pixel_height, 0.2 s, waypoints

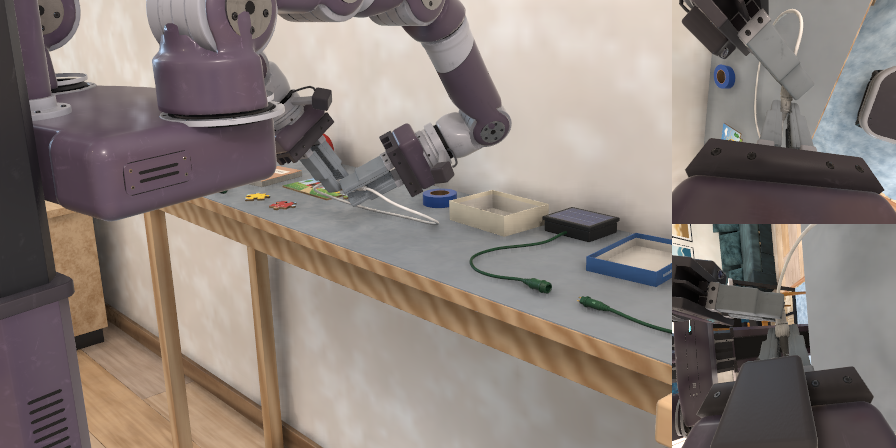R 6 338 1294, -90 43 -1, 39 83 39, 17. L -20 327 1325, 53 83 14, -62 50 -61, 12. Base. Camera 413, -2 29 96, 100 6 0

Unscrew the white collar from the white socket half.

R352191073514500485483 L334179086494500505488 B500500500
